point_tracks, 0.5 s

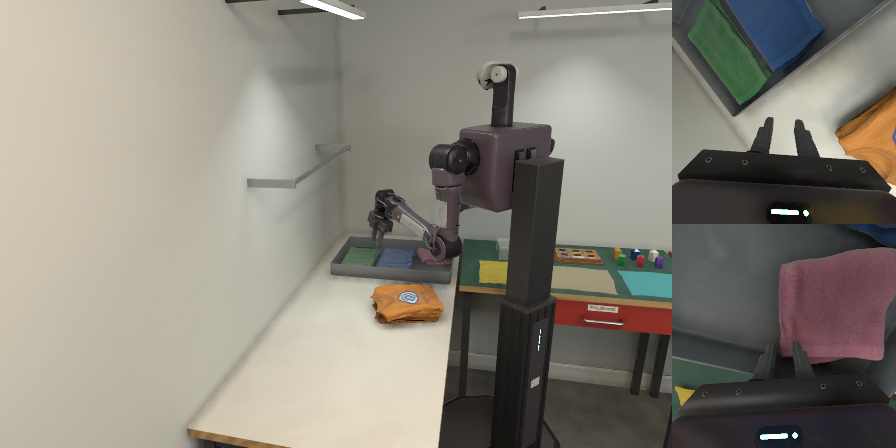R 519 157 2295, 4 95 31, -9 -30 95, 24. L 170 69 2054, -13 83 54, 53 52 -67, 30. Base. Camera 1713, -4 -95 -31
0: (446.0, 232.3, 2.258)
1: (446.6, 258.1, 2.274)
2: (443.8, 254.7, 2.316)
10: (380.4, 215.6, 1.989)
11: (378.7, 242.7, 2.037)
12: (371.8, 236.3, 2.070)
base: (0.000, 0.000, 0.000)

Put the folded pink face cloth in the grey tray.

0: (445.8, 222.0, 2.247)
1: (446.0, 248.3, 2.260)
2: (443.9, 244.5, 2.308)
